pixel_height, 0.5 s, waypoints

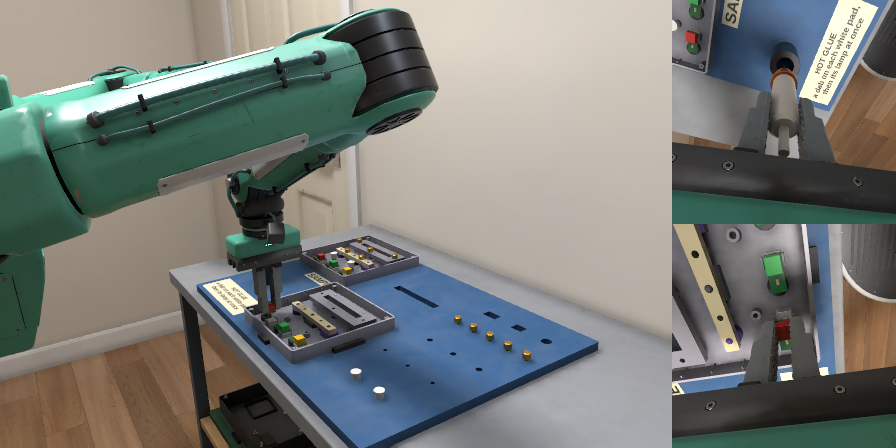R -129 383 855, 1 100 -1, -86 0 -51, 12. L -164 245 1046, 0 100 0, -78 0 -63, 23. Base. Camera 438, -1 28 96, 100 5 0

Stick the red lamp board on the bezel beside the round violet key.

R269307045501501501488 L256194193500501499477
